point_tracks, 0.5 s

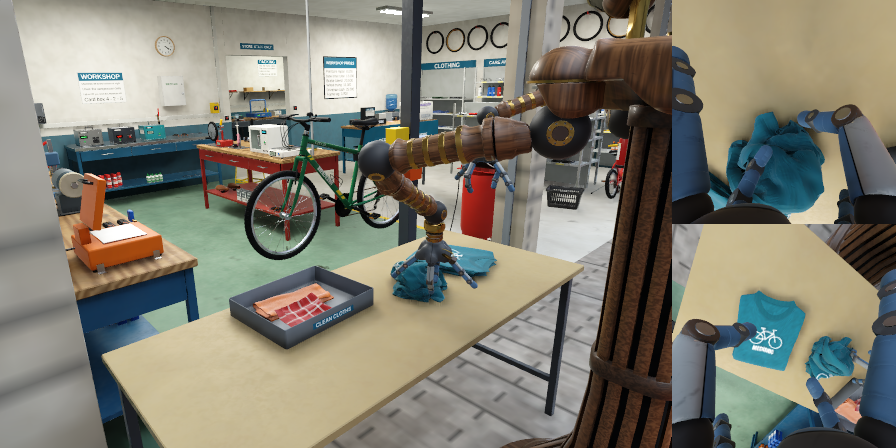R 603 -153 1856, 2 96 29, -87 16 -46, 110, tips 0 -65 179, 146 0 158, 0 65 179, -146 0 158. L 358 221 1661, 6 93 37, -36 36 -86, 60, tips 0 40 179, 145 0 158, 0 -40 179, -145 0 158. Base. Camera 789, -3 -96 -29
0: (483.5, 156.8, 1.821)
1: (492.6, 184.0, 1.886)
2: (469.9, 187.9, 1.826)
3: (0.000, -0.065, 0.179)
4: (0.146, 0.000, 0.158)
5: (0.000, 0.065, 0.179)
6: (-0.146, 0.000, 0.158)
10: (432.9, 253.7, 1.617)
11: (430.3, 288.4, 1.627)
12: (434.0, 278.0, 1.696)
13: (0.000, 0.040, 0.179)
14: (0.145, 0.000, 0.158)
15: (0.000, -0.040, 0.179)
16: (-0.145, 0.000, 0.158)
base: (0.000, 0.000, 0.000)

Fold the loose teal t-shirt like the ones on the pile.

0: (483.5, 156.8, 1.821)
1: (492.6, 184.0, 1.886)
2: (469.8, 188.0, 1.826)
3: (0.000, -0.064, 0.179)
4: (0.146, 0.000, 0.157)
5: (0.000, 0.064, 0.179)
10: (438.6, 252.5, 1.633)
11: (435.5, 287.0, 1.638)
12: (439.2, 277.7, 1.708)
14: (0.146, 0.000, 0.158)
16: (-0.146, 0.000, 0.157)
